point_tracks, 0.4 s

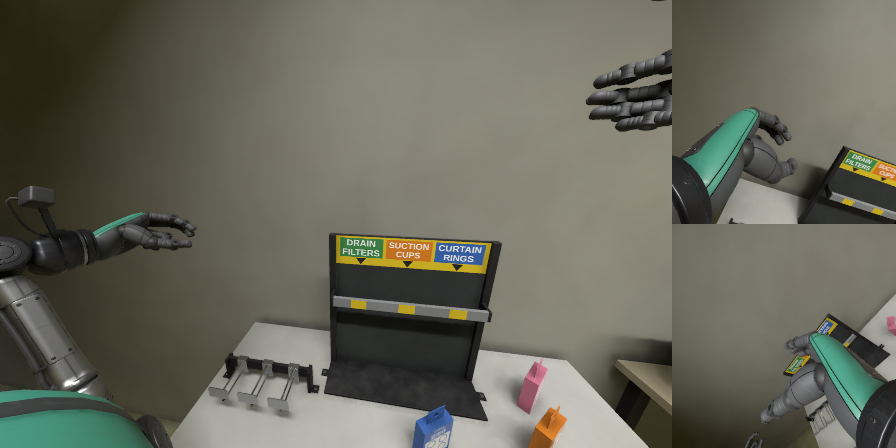R 254 -150 190, -78 -17 60, 60 8 80, 96, tips 15 -12 123, 21 106 124, 4 106 125, -13 107 122, -28 104 102. L -318 27 475, 81 25 53, 32 57 -76, 29, tips 15 -25 124, 24 -68 125, 6 -69 125, -10 -40 66, -21 -39 59. Base. Head 30 16. Camera 695, 0 -96 -28
0: (994.5, -23.3, 0.118)
1: (677.2, -18.1, 0.144)
2: (608.5, 85.0, 0.237)
3: (0.015, -0.012, 0.123)
4: (0.021, 0.106, 0.124)
5: (0.004, 0.106, 0.125)
6: (-0.013, 0.107, 0.122)
7: (-0.028, 0.104, 0.102)
10: (109.0, 221.3, 0.411)
11: (183.0, 242.9, 0.456)
12: (187.2, 228.9, 0.493)
13: (0.015, -0.025, 0.124)
14: (0.024, -0.068, 0.125)
15: (0.006, -0.069, 0.125)
16: (-0.010, -0.040, 0.066)
17: (-0.021, -0.039, 0.059)
base: (0.000, 0.000, 0.000)
head: (0.528, 0.280)

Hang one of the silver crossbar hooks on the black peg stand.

0: (995.2, -23.6, 0.118)
1: (677.4, -18.3, 0.144)
2: (608.6, 85.0, 0.236)
10: (143.8, 252.1, 0.479)
11: (199.7, 277.9, 0.514)
12: (205.7, 263.3, 0.554)
13: (0.015, -0.025, 0.125)
14: (0.024, -0.069, 0.125)
15: (0.006, -0.069, 0.126)
16: (-0.010, -0.040, 0.067)
17: (-0.021, -0.039, 0.060)
